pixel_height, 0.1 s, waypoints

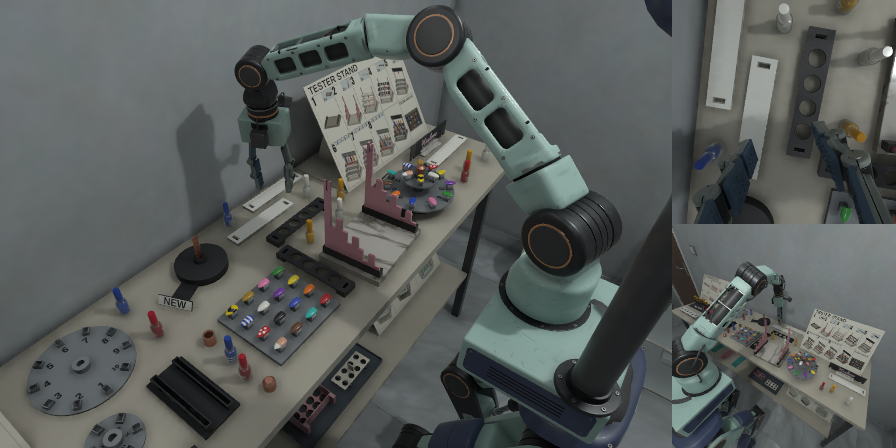R -146 652 917, 2 100 8, 98 -1 -22, 60. Base. Camera 796, 0 65 76, 100 0 0

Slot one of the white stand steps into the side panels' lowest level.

R270183135500500501500 B501499500
